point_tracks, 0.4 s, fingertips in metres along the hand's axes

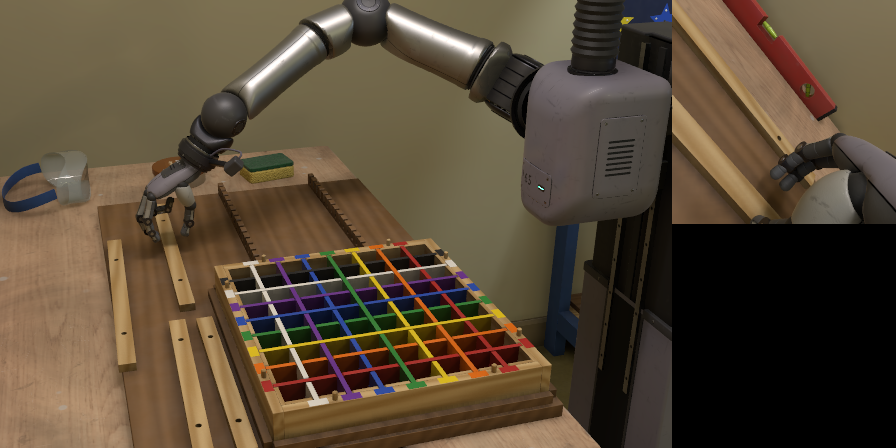R -259 12 1413, 1 92 40, -96 12 -25, 32, tips 12 17 104, 20 62 105, 6 62 105, -8 34 56. Base. Camera 636, 0 -92 -40
0: (162.9, 158.0, 1.365)
1: (185.8, 228.8, 1.419)
2: (152.2, 232.7, 1.406)
3 thumb: (0.012, 0.017, 0.104)
4 index: (0.020, 0.062, 0.105)
5 middle: (0.006, 0.062, 0.105)
6 ring: (-0.008, 0.034, 0.056)
base: (0.000, 0.000, 0.000)

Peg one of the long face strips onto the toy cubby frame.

0: (164.4, 175.2, 1.377)
1: (187.1, 244.8, 1.431)
2: (153.6, 248.8, 1.418)
5 middle: (0.005, 0.062, 0.106)
